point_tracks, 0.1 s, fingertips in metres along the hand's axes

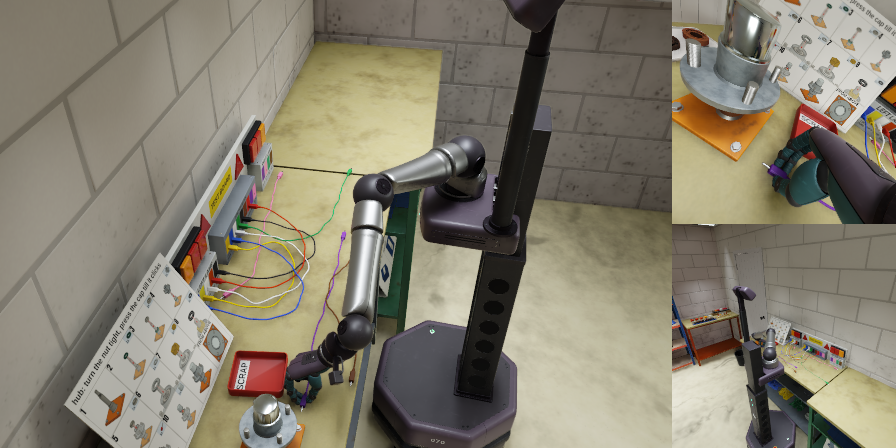R -76 406 1412, -1 84 54, -99 -8 11, 8, tips 15 35 124, 24 58 125, 6 57 125, -10 41 57, -22 42 51. Base. Camera 2070, 0 -78 -62
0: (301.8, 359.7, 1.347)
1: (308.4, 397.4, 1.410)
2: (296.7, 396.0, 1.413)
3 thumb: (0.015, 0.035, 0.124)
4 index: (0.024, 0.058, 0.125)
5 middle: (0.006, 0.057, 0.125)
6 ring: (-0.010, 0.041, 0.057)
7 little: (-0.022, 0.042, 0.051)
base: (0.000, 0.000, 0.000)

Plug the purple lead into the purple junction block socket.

0: (301.9, 356.5, 1.341)
1: (307.0, 394.4, 1.404)
2: (298.5, 393.4, 1.406)
3 thumb: (0.016, 0.054, 0.117)
4 index: (0.022, 0.050, 0.122)
5 middle: (0.006, 0.048, 0.121)
6 ring: (-0.010, 0.043, 0.056)
7 little: (-0.021, 0.041, 0.052)
